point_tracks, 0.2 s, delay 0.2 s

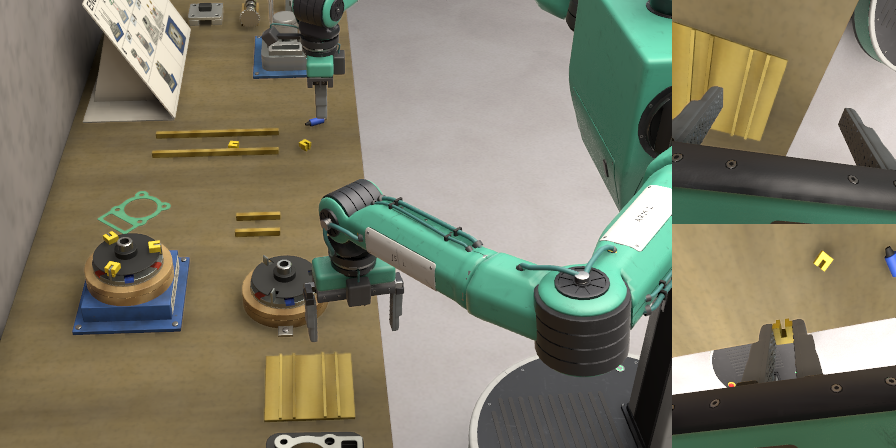R -27 -218 1884, 2 80 60, -1 -60 80, 17. L 26 149 1466, 1 80 60, 98 -12 14, 110. Camera 1082, -1 -80 -60
0: (318.8, 49.2, 1.812)
1: (320.5, 112.0, 1.869)
2: (320.6, 102.1, 1.899)
10: (352.4, 261.4, 1.394)
11: (396.1, 319.2, 1.475)
12: (309.0, 331.2, 1.457)

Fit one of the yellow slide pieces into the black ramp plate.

0: (302.7, 79.2, 1.718)
1: (302.8, 143.4, 1.778)
2: (307.9, 134.4, 1.802)
10: (351.9, 261.3, 1.393)
11: (395.5, 319.1, 1.474)
12: (308.4, 331.0, 1.456)
